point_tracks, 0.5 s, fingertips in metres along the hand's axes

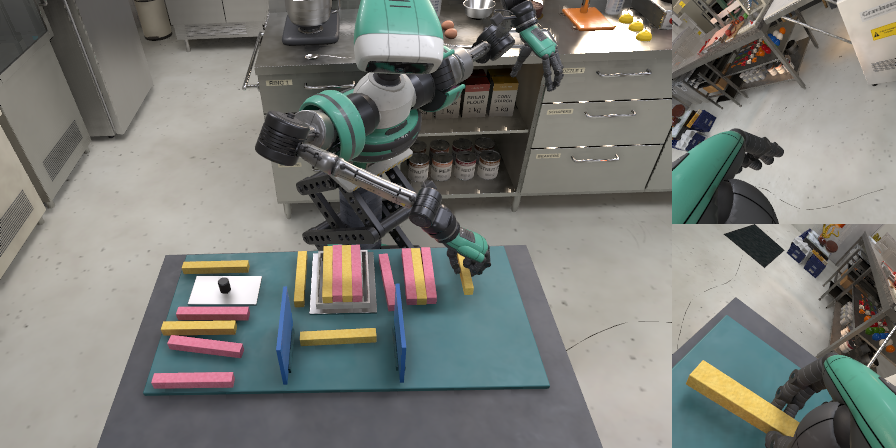R 292 101 1180, 4 75 66, 100 -1 -5, 15, tips 15 31 124, 23 61 125, 6 61 125, -10 43 56, -22 42 51. L 540 -398 1439, 5 75 66, -66 -47 58, 96, tips 15 12 123, 21 -106 124, 4 -106 125, -13 -107 122, -28 -104 102. Base. Camera 933, -5 -75 -66
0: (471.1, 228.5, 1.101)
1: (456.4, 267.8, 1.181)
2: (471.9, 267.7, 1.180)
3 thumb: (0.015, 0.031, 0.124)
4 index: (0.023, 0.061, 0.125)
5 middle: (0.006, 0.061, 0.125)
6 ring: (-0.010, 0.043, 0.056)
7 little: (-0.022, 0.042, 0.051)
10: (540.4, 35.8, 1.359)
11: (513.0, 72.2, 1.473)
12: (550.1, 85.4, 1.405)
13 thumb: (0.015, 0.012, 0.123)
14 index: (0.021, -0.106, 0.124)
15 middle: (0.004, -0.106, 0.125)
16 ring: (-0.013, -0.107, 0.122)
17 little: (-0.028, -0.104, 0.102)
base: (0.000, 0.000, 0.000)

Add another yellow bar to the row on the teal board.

0: (473.1, 231.9, 1.103)
1: (460.0, 270.0, 1.185)
2: (469.0, 270.1, 1.185)
3 thumb: (0.016, 0.040, 0.122)
4 index: (0.023, 0.056, 0.124)
5 middle: (0.006, 0.056, 0.123)
7 little: (-0.021, 0.042, 0.051)
10: (540.3, 35.8, 1.359)
11: (513.0, 72.3, 1.473)
12: (550.1, 85.4, 1.405)
